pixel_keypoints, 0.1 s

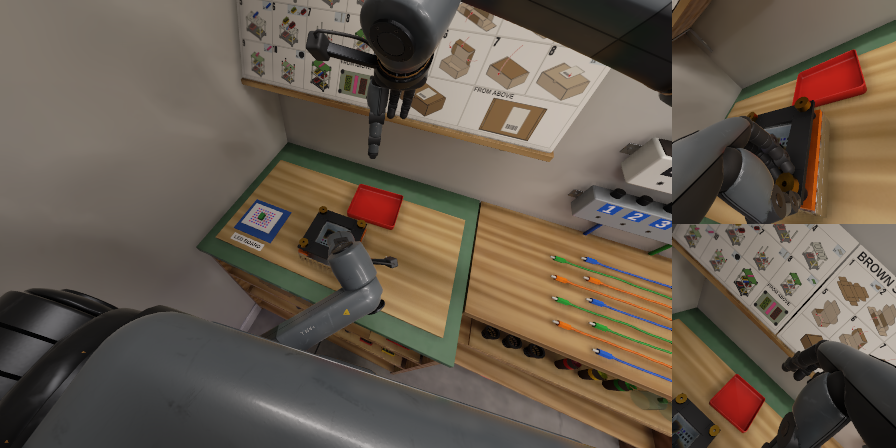R 77 -167 427, 0 56 83, 27 -80 54, 96, tips 17 -13 122, 29 106 123, 6 107 125, -18 107 121. L 27 94 675, 1 55 83, 20 81 -55, 18, tips 16 -28 123, 25 -62 124, 6 -63 124, -14 -43 56. Base. Head 16 56. Camera 714, 0 -56 -83

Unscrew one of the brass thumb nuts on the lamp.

R556239499 L509516500509554506507544494t502480494i499508497m500509497r500500500 B500500500 E500500
